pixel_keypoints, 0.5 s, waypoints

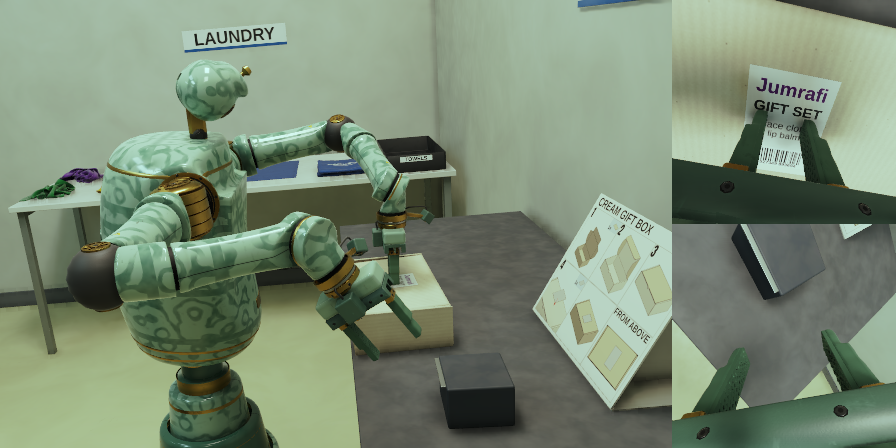R 88 179 1011, 63 74 23, 75 -52 -41, 71. L 133 120 1504, 6 96 27, 1 26 -96, 33. Base. Camera 638, -8 -96 -27

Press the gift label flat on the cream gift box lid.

R507588500 L567503501570585499566572503 B500500500
